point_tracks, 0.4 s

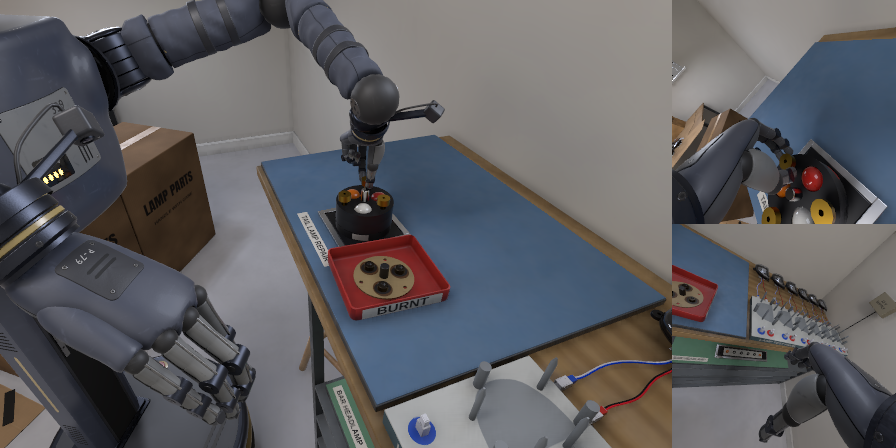R -135 118 327, -1 81 59, 98 11 -14, 96, tips 15 -12 123, 21 106 124, 4 106 125, -13 107 122, -28 104 102. L 65 -91 788, -1 81 58, 7 58 -81, 16, tips 16 -31 125, 24 -62 125, 6 -63 125, -10 -40 62, -21 -40 56. Base. Camera 497, 1 -81 -59
0: (132.5, 255.1, 0.256)
1: (112.5, 352.3, 0.335)
2: (240.6, 374.5, 0.319)
3: (0.015, -0.012, 0.123)
4: (0.021, 0.106, 0.124)
5: (0.004, 0.106, 0.125)
6: (-0.013, 0.107, 0.122)
7: (-0.028, 0.104, 0.102)
10: (370.7, 120.9, 0.718)
11: (368.1, 182.4, 0.774)
12: (365.8, 173.7, 0.803)
13: (0.016, -0.031, 0.125)
14: (0.024, -0.062, 0.125)
15: (0.006, -0.063, 0.125)
16: (-0.010, -0.040, 0.062)
17: (-0.021, -0.040, 0.056)
base: (0.000, 0.000, 0.000)

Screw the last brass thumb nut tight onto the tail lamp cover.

0: (132.4, 253.7, 0.257)
1: (112.6, 351.3, 0.335)
2: (240.5, 373.3, 0.320)
10: (370.6, 120.6, 0.718)
11: (362.9, 179.4, 0.783)
12: (369.9, 175.9, 0.795)
13: (0.016, -0.049, 0.119)
14: (0.023, -0.054, 0.123)
15: (0.006, -0.055, 0.122)
16: (-0.010, -0.041, 0.058)
17: (-0.021, -0.040, 0.053)
